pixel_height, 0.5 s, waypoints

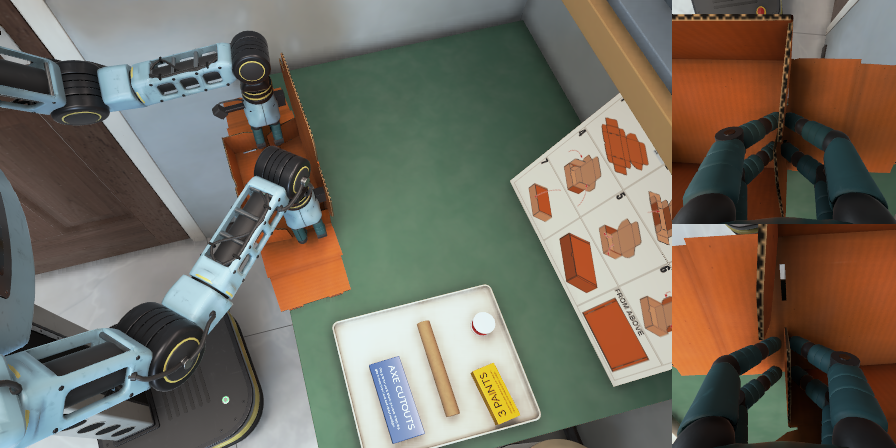R -86 873 416, 11 99 7, -26 -4 96, 6, tips 18 -10 130, 19 12 130, -19 13 130, -19 -10 129. L -182 872 619, -3 100 -7, -31 6 95, 0, tips 18 6 130, 19 -8 131, -19 -11 130, -19 2 129. Base. Camera 901, -4 90 43, 100 4 0

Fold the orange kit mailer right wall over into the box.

R302206105500500500504t500497501i500501500m500500501r500497502 L268143009506500482500t500491496i500516492m500514494r500490494 B500500500
